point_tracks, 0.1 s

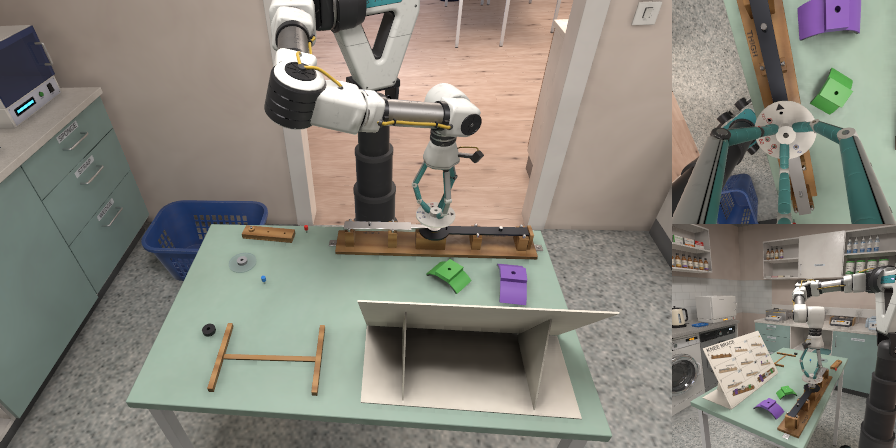R 258 -36 1192, 6 77 64, -74 46 -48, 23, tips 0 -15 199, 18 10 199, -15 10 199. Base. Camera 877, -7 -76 -64
0: (439.0, 169.7, 1.115)
1: (440.5, 205.2, 1.202)
2: (429.9, 212.6, 1.181)
3: (0.000, -0.015, 0.199)
4: (0.018, 0.010, 0.199)
5: (-0.015, 0.010, 0.199)
base: (0.000, 0.000, 0.000)

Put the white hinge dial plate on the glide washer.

0: (438.6, 173.8, 1.123)
1: (438.4, 210.0, 1.206)
2: (431.4, 215.0, 1.192)
3: (0.000, 0.004, 0.192)
4: (-0.009, -0.005, 0.188)
5: (0.011, -0.006, 0.187)
